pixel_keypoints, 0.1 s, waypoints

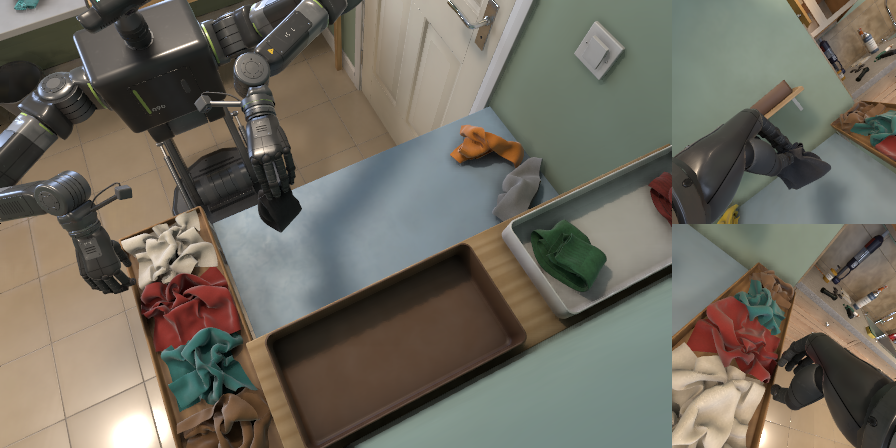R -466 108 933, 4 42 90, 32 85 -42, 30, tips 15 24 124, 21 69 125, 4 69 125, -12 70 122, -28 72 110. L -128 -66 820, 16 84 52, -17 -49 85, 2, tips 14 -37 125, 20 -54 127, 5 -54 126, -12 -47 122, -27 -49 110. Base. Camera 1043, -3 -40 -92

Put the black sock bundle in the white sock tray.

R263540500t500500500i500500500m500500500r500500500l500500500 L418358491434443488435448494t504468485i500522491m500510495r500500500l500500500 B499499500
